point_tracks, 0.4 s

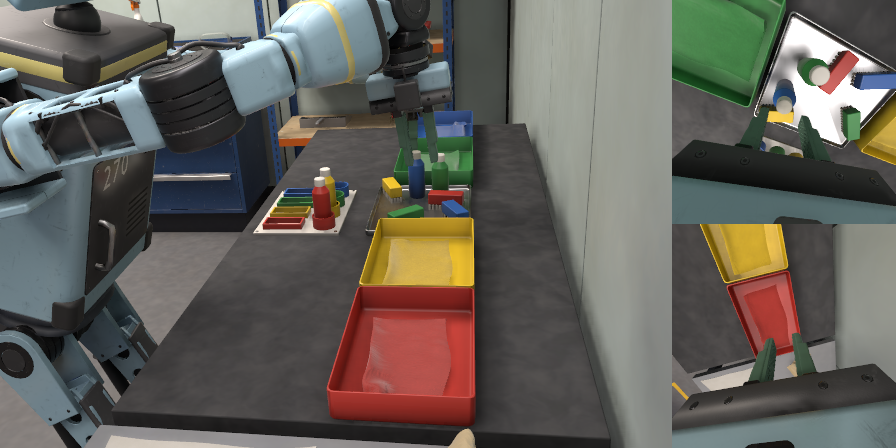R 121 -99 961, 21 91 36, 96 -13 -24, 24. L 182 -198 1616, 7 91 41, 1 41 -91, 42. Base. Camera 618, -8 -92 -39
0: (405.5, 70.5, 0.918)
1: (404.8, 156.0, 0.967)
2: (435.3, 151.4, 0.956)
10: (409.8, 91.0, 1.567)
11: (412.4, 144.4, 1.587)
12: (409.5, 136.8, 1.644)
base: (0.000, 0.000, 0.000)

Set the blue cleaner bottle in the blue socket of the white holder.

0: (405.6, 70.6, 0.918)
1: (404.8, 156.1, 0.967)
2: (435.3, 151.4, 0.956)
10: (411.3, 90.7, 1.569)
11: (414.0, 144.0, 1.589)
12: (411.0, 136.3, 1.646)
